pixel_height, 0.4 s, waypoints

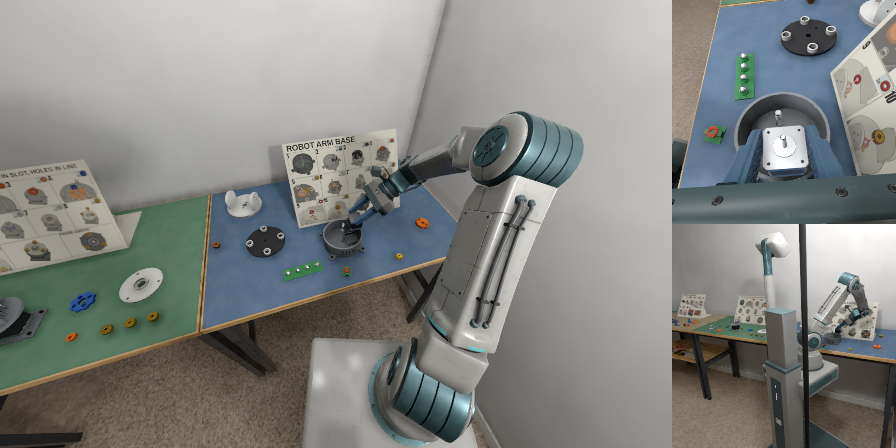R 62 527 509, -73 65 -22, -28 0 96, 42. Base. Head 2 48. Camera 643, 0 74 67, 100 0 0

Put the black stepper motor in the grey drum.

R353217113500499500490 E500499
